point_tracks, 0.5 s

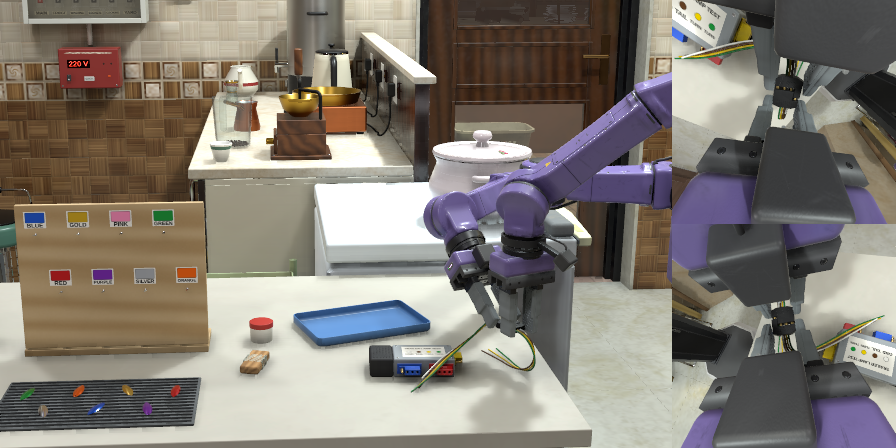R 272 150 1685, 35 79 -50, -89 12 -44, 32. L 292 163 1646, 0 97 26, 90 -11 43, 32. Camera 1456, 0 -97 -25
0: (470.6, 255.8, 1.745)
1: (514.1, 312.5, 1.697)
2: (487.9, 317.5, 1.674)
10: (521.8, 252.8, 1.614)
11: (531.2, 322.3, 1.657)
12: (504.5, 327.3, 1.634)

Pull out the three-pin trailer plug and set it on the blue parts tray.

0: (470.7, 254.3, 1.754)
1: (503.9, 312.9, 1.696)
2: (493.5, 314.6, 1.688)
10: (522.7, 253.4, 1.612)
11: (524.5, 324.8, 1.646)
12: (514.2, 326.8, 1.637)
